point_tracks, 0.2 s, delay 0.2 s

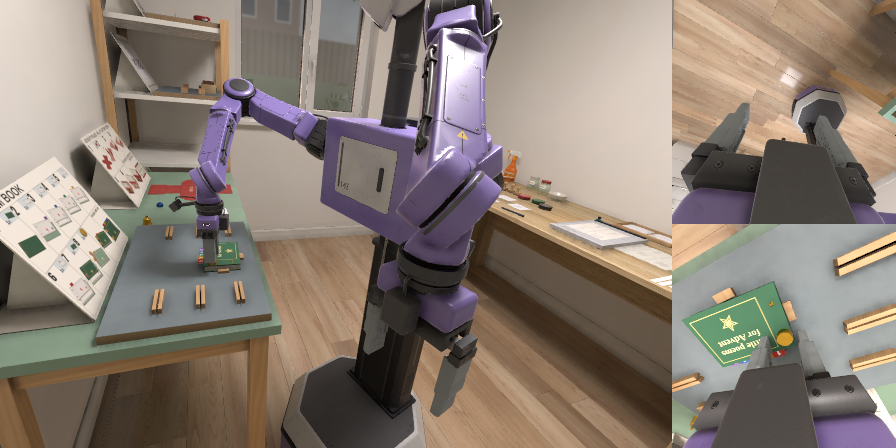R -338 82 930, -10 92 38, 15 39 -91, 40. L 82 169 400, -10 92 38, -62 -36 70, 94. Base. Camera 1294, 10 -92 -38
0: (208.8, 212.0, 0.884)
1: (212.7, 248.0, 0.957)
2: (208.7, 258.4, 0.902)
10: (426.0, 279.4, 0.354)
11: (371.2, 338.2, 0.440)
12: (446.0, 402.7, 0.360)
base: (0.000, 0.000, 0.000)

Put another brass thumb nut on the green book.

0: (210.0, 196.1, 0.935)
1: (209.9, 231.5, 1.005)
2: (212.8, 240.2, 0.956)
10: (426.4, 279.3, 0.354)
11: (371.6, 338.1, 0.440)
12: (446.4, 402.6, 0.360)
